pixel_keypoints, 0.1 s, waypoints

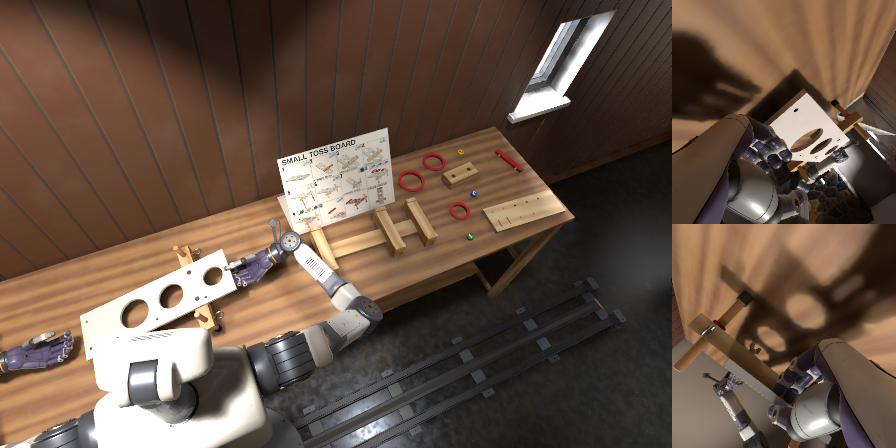R -341 145 1350, -84 18 -51, -34 56 76, 8, tips 15 34 124, 21 57 125, 3 57 125, -12 53 121, -28 54 109. L -793 319 1233, 85 -51 -16, -34 -29 -90, 34, tips 15 -23 124, 21 -72 125, 4 -71 125, -12 -71 121, -28 -74 109. Base. Camera 1362, 6 -54 -84

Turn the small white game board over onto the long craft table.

R424553494389565499389569494t501524491i499490496m502492496r500497499l500500500 L194693501218663504232665497t500499500i500500500m500501500r500500500l500500500 B500499500
